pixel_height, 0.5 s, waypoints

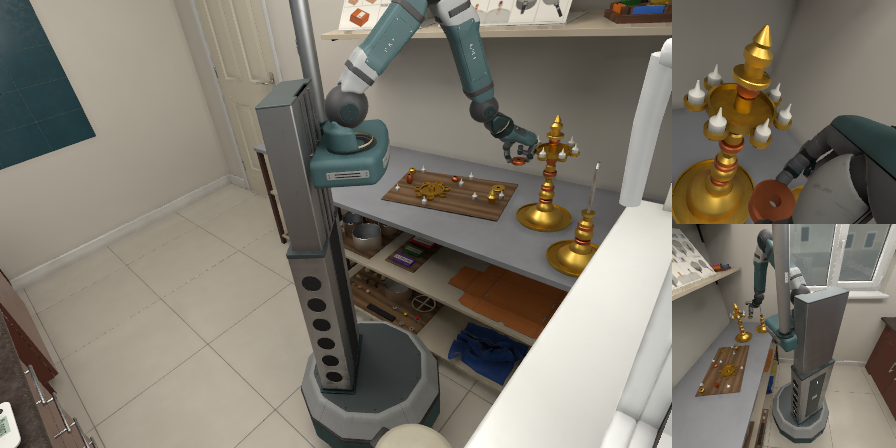R 481 583 1153, 8 95 30, 97 0 -25, 22, tips 15 21 124, 15 71 125, 6 45 63. Base. Camera 865, -8 53 84, 99 15 0

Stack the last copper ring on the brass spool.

R581153359500535499485t501510498i501492498m500500500 B500500500
